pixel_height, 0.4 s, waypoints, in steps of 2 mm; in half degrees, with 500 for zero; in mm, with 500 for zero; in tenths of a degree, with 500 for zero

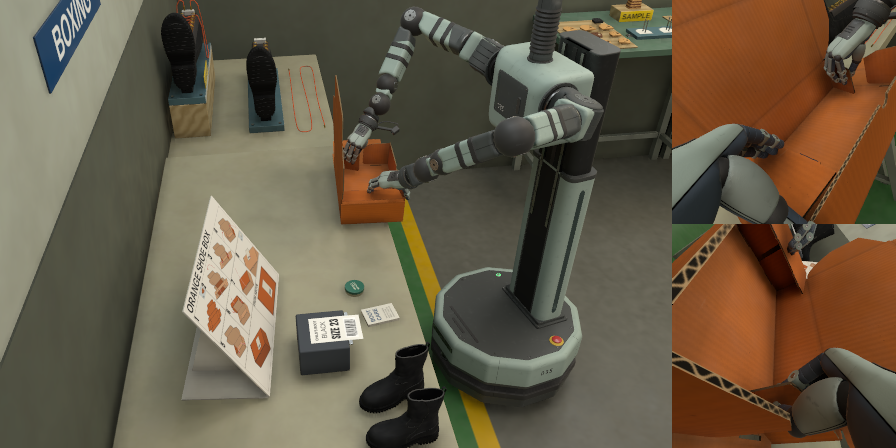R 37 1070 1836, -35 94 -4, -41 -19 -89, 0, tips 13 31 104, 18 40 105, 4 43 104, -10 45 101. L 140 1028 1582, 1 92 40, 93 14 -34, 81, tips 12 14 101, 17 -89 104, 5 -91 105, -7 -96 100. Base. Camera 1890, -1 58 81, 100 1 0

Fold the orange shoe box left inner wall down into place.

R352161406500500499500t508525489i498482490m500493496r500497499 L389195423493500490496t501495502i500500500m498503501r497511504 B500500500
